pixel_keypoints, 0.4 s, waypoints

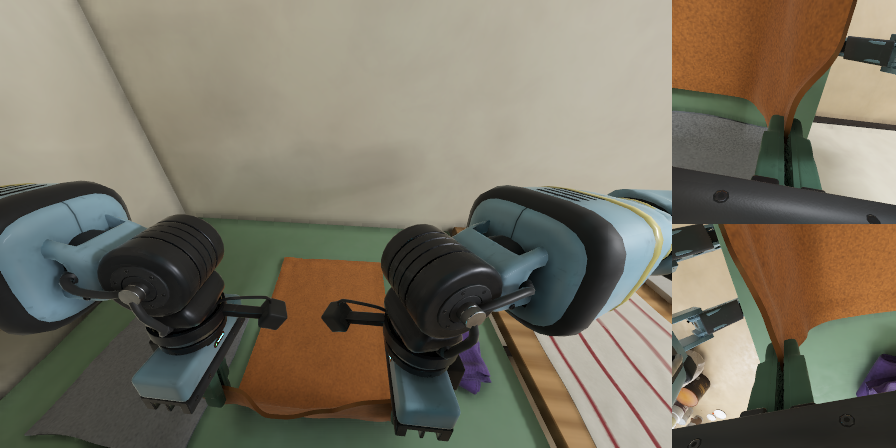R 79 231 279, -1 90 44, 9 -44 90, 3. L -155 222 296, -2 90 44, -9 43 -90, 3. Base. Head 0 38. Camera 1323, 0 -79 -62

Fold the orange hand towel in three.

R572649602558736635556714610 L370633575391719615397699592
